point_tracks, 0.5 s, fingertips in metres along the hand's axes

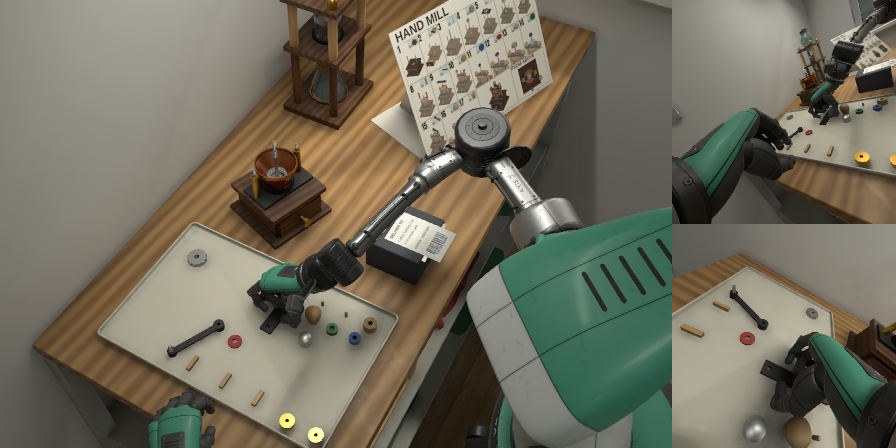R -113 171 1333, -12 74 66, -84 -43 33, 17, tips 17 25 107, 17 69 108, 7 43 74, -10 40 66, -21 39 59. L -194 298 1091, 14 10 99, 21 97 -13, 16, tips 15 -32 124, 21 -62 125, 4 -62 125, -13 -63 122, -28 -65 109. Base. Camera 2004, -1 -63 -78
0: (278.4, 270.2, 1.254)
1: (281.9, 320.5, 1.327)
2: (265.7, 311.2, 1.339)
3 thumb: (0.017, 0.025, 0.107)
4 index: (0.017, 0.069, 0.108)
5 middle: (0.007, 0.043, 0.074)
6 ring: (-0.010, 0.040, 0.066)
7 little: (-0.021, 0.039, 0.059)
10: (178.6, 434.6, 0.973)
11: (208.6, 431.9, 1.089)
12: (204.3, 408.2, 1.094)
13 thumb: (0.015, -0.032, 0.124)
14 index: (0.021, -0.062, 0.125)
15 middle: (0.004, -0.062, 0.125)
16 ring: (-0.013, -0.063, 0.122)
17 little: (-0.028, -0.065, 0.109)
base: (0.000, 0.000, 0.000)

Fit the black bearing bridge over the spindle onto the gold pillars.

0: (279.1, 272.8, 1.260)
1: (282.7, 322.8, 1.333)
2: (266.4, 313.4, 1.345)
4 index: (0.017, 0.068, 0.108)
5 middle: (0.007, 0.043, 0.073)
6 ring: (-0.010, 0.040, 0.065)
10: (178.5, 434.6, 0.973)
11: (208.5, 431.9, 1.089)
12: (204.1, 408.1, 1.094)
13 thumb: (0.015, -0.031, 0.124)
15 middle: (0.004, -0.063, 0.125)
17 little: (-0.028, -0.064, 0.109)
